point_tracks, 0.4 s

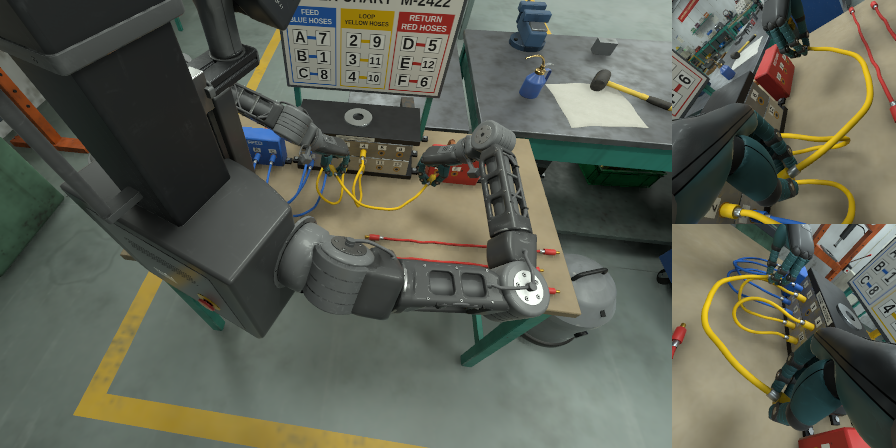R 267 -126 935, 2 52 85, -85 -45 29, 11, tips 15 30 125, 24 56 125, 6 57 125, -10 43 56. L -2 -155 955, 0 52 85, -93 31 -19, 11, tips 14 -31 125, 24 -56 126, 6 -58 126, -10 -43 56. Base. Camera 1652, 0 -58 -82
0: (438.4, 149.4, 0.832)
1: (432.8, 181.4, 0.930)
2: (422.8, 177.1, 0.939)
3: (0.015, 0.030, 0.125)
4: (0.024, 0.056, 0.125)
5: (0.006, 0.057, 0.125)
6: (-0.010, 0.043, 0.056)
10: (334.4, 140.4, 0.852)
11: (329.5, 171.9, 0.952)
12: (339.3, 168.9, 0.958)
13: (0.014, -0.031, 0.125)
14: (0.024, -0.056, 0.126)
15: (0.006, -0.058, 0.126)
16: (-0.010, -0.043, 0.056)
base: (0.000, 0.000, 0.000)

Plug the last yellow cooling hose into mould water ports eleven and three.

0: (424.1, 139.3, 0.847)
1: (418.1, 170.7, 0.947)
2: (411.4, 168.7, 0.951)
3: (0.016, 0.048, 0.119)
4: (0.022, 0.048, 0.122)
5: (0.005, 0.050, 0.122)
10: (330.0, 130.3, 0.864)
11: (327.7, 161.5, 0.965)
12: (334.3, 160.5, 0.967)
13: (0.017, -0.049, 0.119)
14: (0.022, -0.049, 0.123)
15: (0.006, -0.051, 0.123)
